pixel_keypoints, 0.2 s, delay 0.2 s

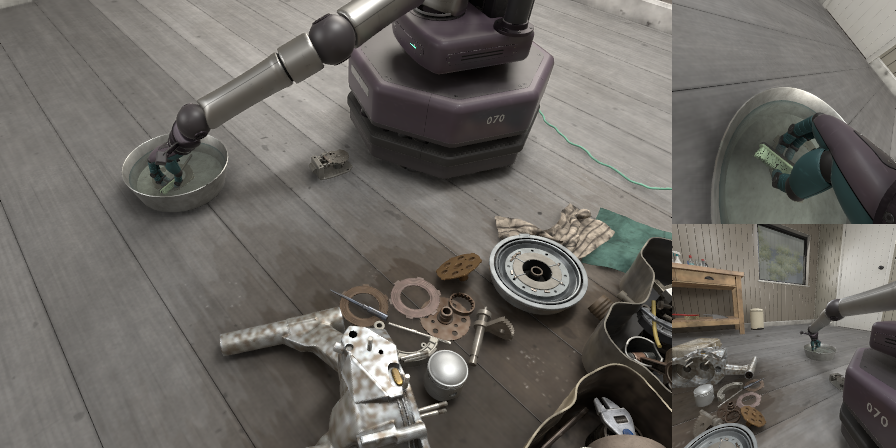R -426 -105 1219, 0 69 72, -93 -27 26, 19, tips 15 29 124, 24 63 125, 7 64 125, -10 42 56, -22 42 51. Camera 844, -1 -69 -72

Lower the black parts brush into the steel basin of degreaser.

R319364478346429475318416484t500479500i500522500m500523500r500497510l500498505
